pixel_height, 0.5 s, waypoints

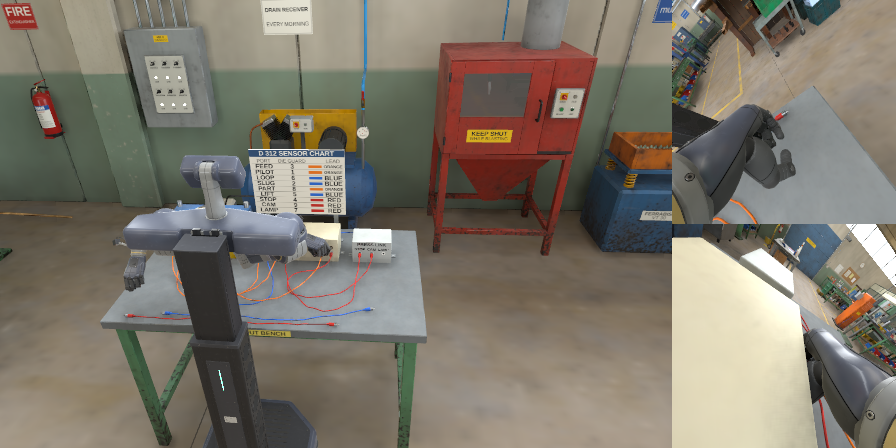R -100 1188 1717, 23 97 0, 94 -23 -25, 0, tips 15 37 105, 18 59 108, 7 45 63, -11 43 56, -22 42 51. L -877 1168 1496, -3 100 1, 8 -1 100, 8, tips 17 -30 106, 18 -64 107, 6 -43 74, -10 -41 66, -21 -39 59. Base. Camera 1232, -2 51 86, 100 3 0

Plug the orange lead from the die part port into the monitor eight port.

R321254044500499500500t506516491i504482488m500500500r500500500l501500500 L135287064500500500500t500500500i500500500m500500500r500500499l500500500
